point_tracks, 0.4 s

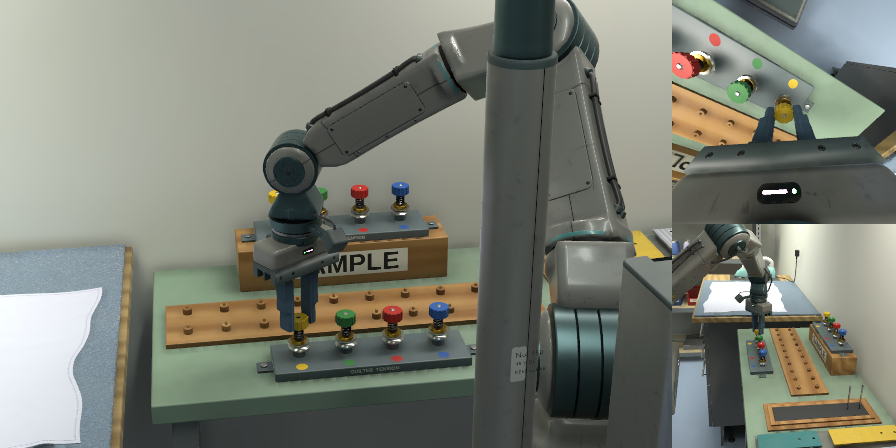R -52 126 1517, 1 92 39, -74 27 -61, 27. Base. Camera 791, -2 -92 -40
0: (295.0, 235.2, 1.470)
1: (310.0, 310.8, 1.531)
2: (283.6, 321.8, 1.502)
base: (0.000, 0.000, 0.000)

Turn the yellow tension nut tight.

0: (295.1, 235.3, 1.469)
1: (303.9, 315.0, 1.520)
2: (289.8, 317.6, 1.513)
